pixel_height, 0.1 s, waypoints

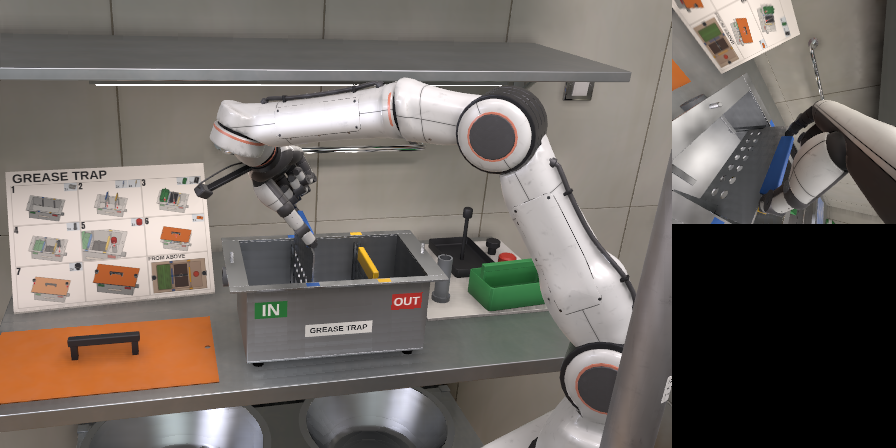R -41 508 1223, 55 82 13, -23 0 97, 79, tips 20 -2 177, 21 133 178, 9 64 89, -15 61 79, -31 60 72. Base. Camera 761, 2 38 92, 100 -5 0

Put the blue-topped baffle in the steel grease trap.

R300228243497500515484t499524501i501476501m500500500r500500500l501499500 B500500500
